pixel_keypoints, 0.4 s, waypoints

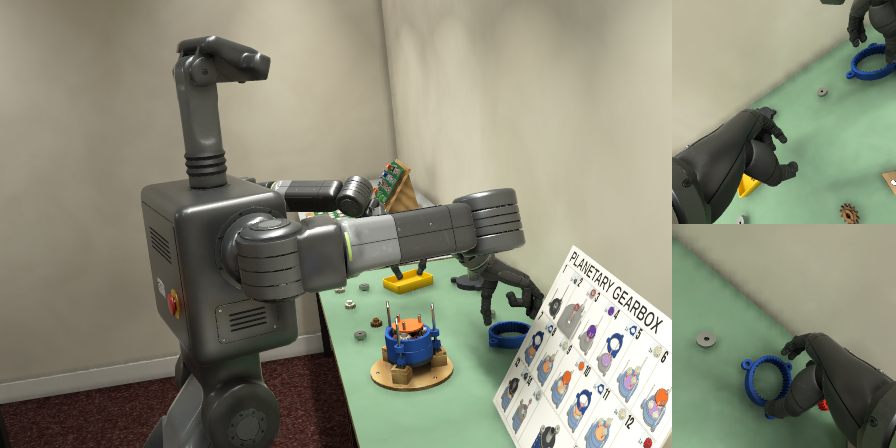R 353 186 1439, 12 96 24, 98 -15 12, 77, tips 15 1 124, 23 92 125, 6 93 125, -10 41 66, -22 39 59. L 169 110 1630, 12 96 24, -95 18 -24, 20, tips 15 -22 124, 15 -71 125, 6 -44 74, -10 -40 66, -21 -39 60. Base. Camera 628, -12 -96 -24

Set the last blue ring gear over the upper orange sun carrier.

R668559502648649502696636502t500500500i500500500m500500500r500500500l500500499 L567495500565572500579567499t500500500i500501500m500500500r500499499l500500500 B500500500
